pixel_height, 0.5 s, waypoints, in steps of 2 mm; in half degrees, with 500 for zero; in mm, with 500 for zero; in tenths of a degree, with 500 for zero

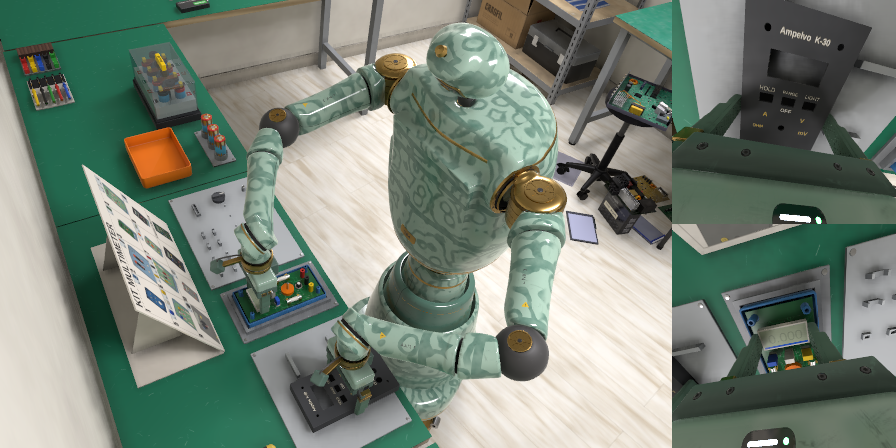R -93 1103 777, 0 100 0, -48 0 88, 63. L 109 1125 576, 0 100 0, -48 0 88, 110. Base. Camera 1953, 6 73 68, 100 -8 0

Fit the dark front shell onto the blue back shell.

R257295425500500500515 L344385413500499500460 B500500500
